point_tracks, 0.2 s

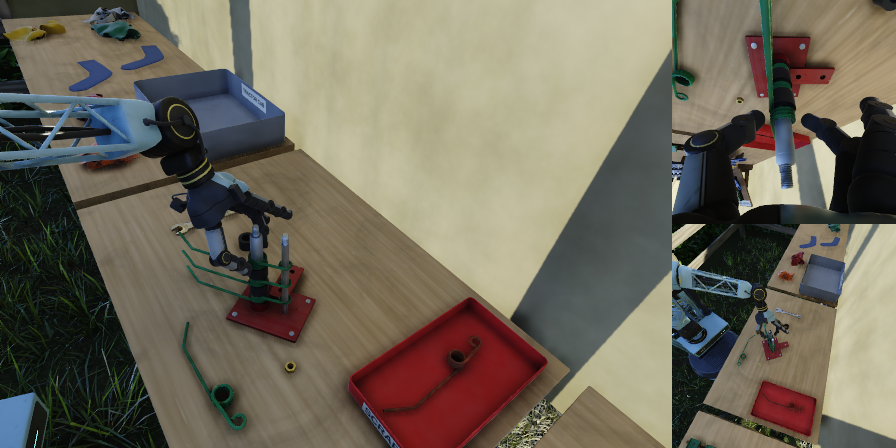R -164 55 779, 40 75 54, 32 -66 68, 49, tips 0 -38 175, 30 105 171, 0 34 177, -30 110 169. Base. Camera 716, 9 -76 -64
0: (217.5, 203.7, 0.714)
1: (243.0, 263.6, 0.755)
2: (259.2, 238.8, 0.802)
3: (0.000, -0.038, 0.175)
4: (0.030, 0.105, 0.171)
5: (0.000, 0.034, 0.177)
6: (-0.030, 0.110, 0.169)
base: (0.000, 0.000, 0.000)

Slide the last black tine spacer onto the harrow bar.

0: (203.5, 193.0, 0.712)
1: (226.4, 258.1, 0.745)
2: (249.7, 226.2, 0.807)
3: (0.000, -0.049, 0.176)
4: (0.030, 0.121, 0.160)
5: (0.000, 0.046, 0.178)
6: (-0.030, 0.116, 0.163)
